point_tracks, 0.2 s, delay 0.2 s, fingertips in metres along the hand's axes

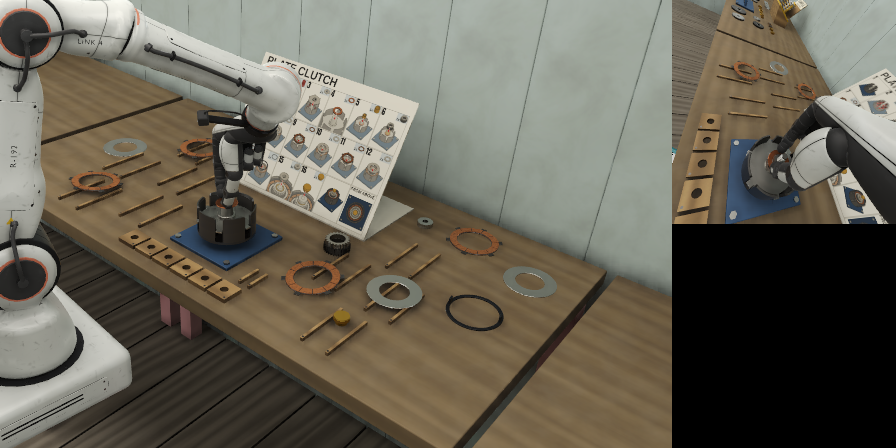R -216 -60 1430, -18 87 46, -37 -50 78, 8, tips 22 44 177, 23 84 178, 9 64 89, -14 61 80, -31 60 72. Base. Camera 802, 7 -86 -51
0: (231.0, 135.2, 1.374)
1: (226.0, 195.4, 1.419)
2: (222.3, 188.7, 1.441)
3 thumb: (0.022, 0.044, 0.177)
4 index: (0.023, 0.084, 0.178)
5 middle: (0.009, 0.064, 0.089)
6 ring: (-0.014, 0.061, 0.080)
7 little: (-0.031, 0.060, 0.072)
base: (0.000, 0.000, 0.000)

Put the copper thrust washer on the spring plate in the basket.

0: (231.1, 135.5, 1.374)
1: (226.4, 196.4, 1.417)
2: (222.0, 188.4, 1.443)
3 thumb: (0.022, 0.041, 0.177)
4 index: (0.022, 0.092, 0.178)
5 middle: (0.009, 0.062, 0.099)
6 ring: (-0.014, 0.059, 0.088)
7 little: (-0.030, 0.056, 0.083)
